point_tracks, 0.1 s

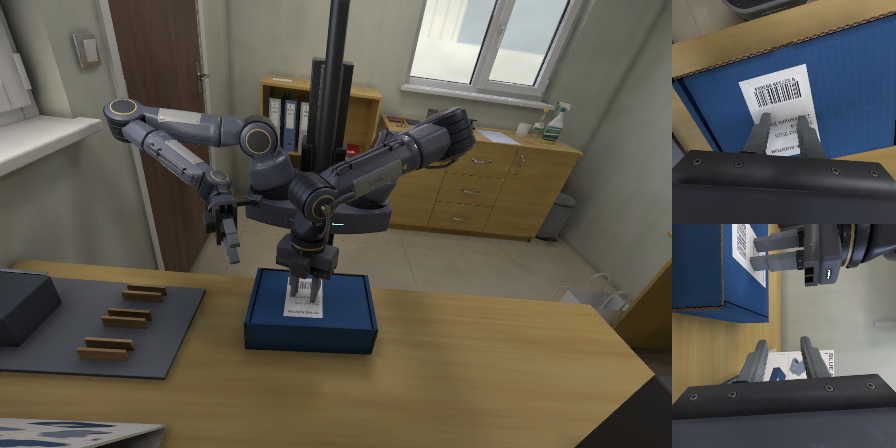R -214 55 665, 41 66 -63, 20 -74 -65, 40. L -66 142 657, -12 84 52, 95 26 -20, 32. Base. Camera 560, 12 -84 -53
0: (222.1, 212.7, 0.740)
1: (233.0, 259.0, 0.684)
2: (232.8, 239.4, 0.646)
10: (307.5, 244.9, 0.594)
11: (314.9, 295.5, 0.652)
12: (291.6, 287.9, 0.662)
base: (0.000, 0.000, 0.000)

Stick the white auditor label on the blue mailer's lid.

0: (205.6, 207.0, 0.714)
1: (208.5, 255.6, 0.653)
2: (206.0, 234.9, 0.614)
10: (307.6, 247.6, 0.597)
11: (314.6, 297.5, 0.655)
12: (291.5, 289.7, 0.665)
